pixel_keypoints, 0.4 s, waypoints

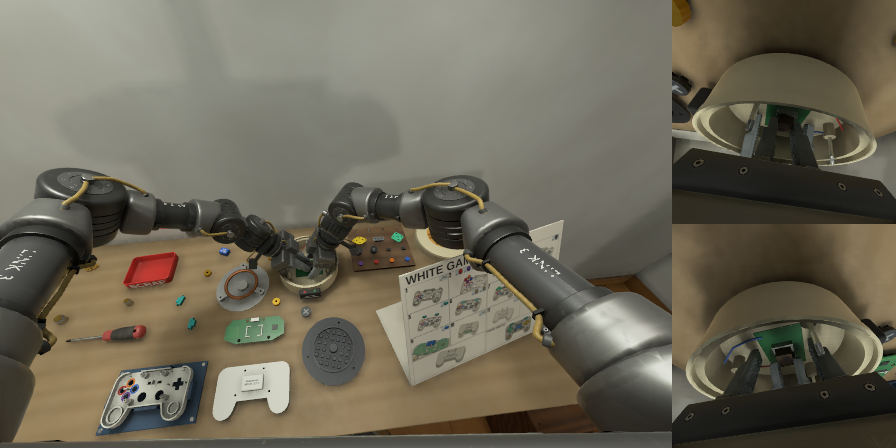R -76 129 786, -40 64 66, 12 75 -65, 64. L -93 123 777, 58 48 66, -13 -75 65, 19. Base. Camera 701, -2 -66 -75

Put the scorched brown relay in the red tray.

R490531516475549511476580520 L440529487469550480469558495 B500500500
